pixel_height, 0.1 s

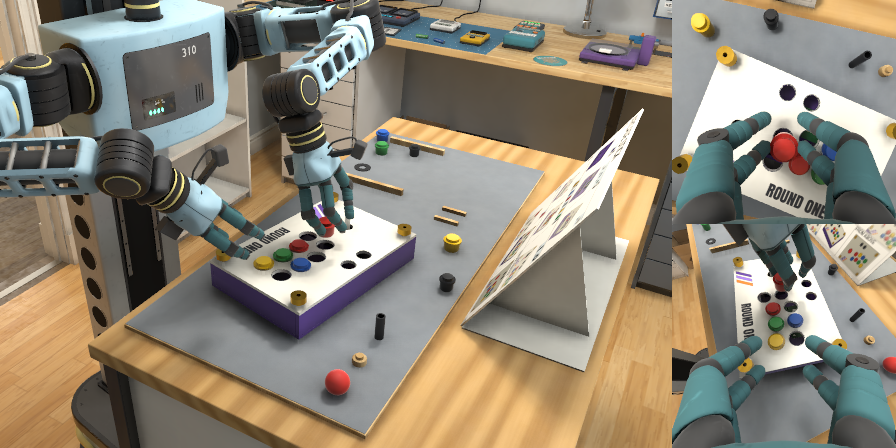R -129 530 841, 55 71 43, 61 0 -79, 44, tips 18 -30 131, 19 30 131, -19 30 131, -19 -30 131. L 16 561 944, 33 94 -10, -31 0 -95, 26, tips 19 21 131, 19 -21 131, -19 -22 132, -19 23 132. Base. Camera 679, 2 52 86, 100 -3 0

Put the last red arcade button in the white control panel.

R238232150500500500499i500500500r500501499 L335218118500500500501t500501500i500500500m500510498r500488496
